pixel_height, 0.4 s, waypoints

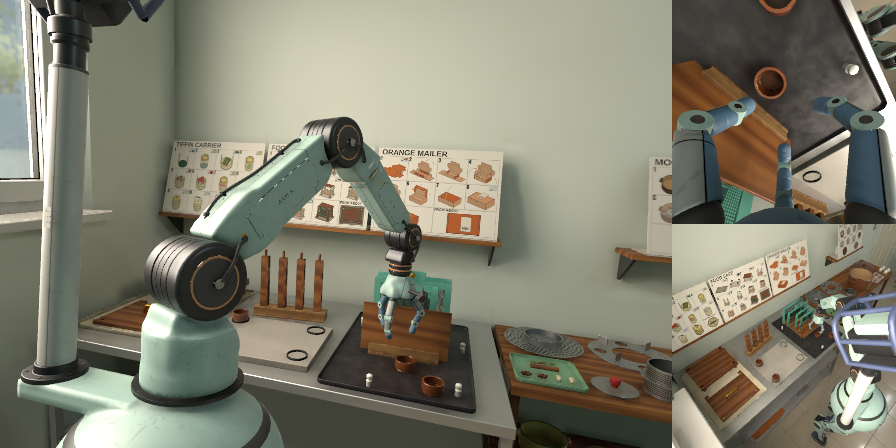R 180 416 1033, -1 100 -1, -100 -1 -3, 73, tips 0 -45 146, 39 22 147, -38 22 146. Base. Camera 533, 1 14 99, 100 -5 0

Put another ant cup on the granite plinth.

R405337092500501499499t500500500i500500500m500500500 B500500500
